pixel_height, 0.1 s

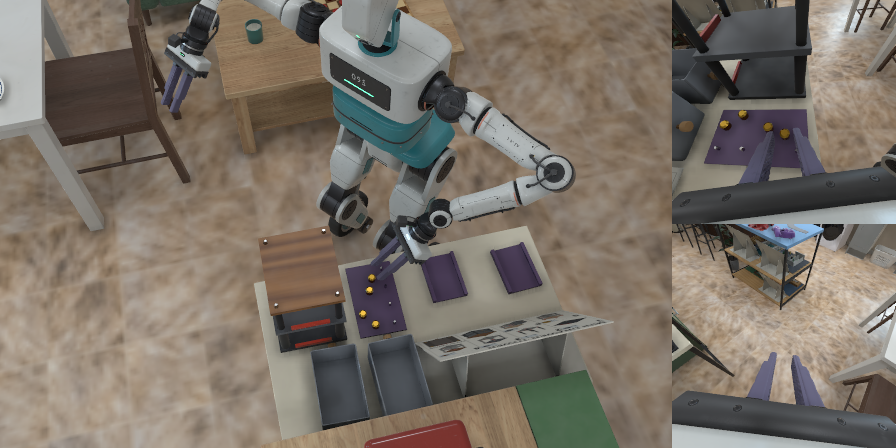R -501 1496 1302, -45 77 -45, -71 0 71, 28. L 68 1764 920, -60 77 -22, -34 0 94, 35. Base. Camera 1819, -3 85 52, 100 3 0

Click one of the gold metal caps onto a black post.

R169103324 L374272039500500500500 B500500500
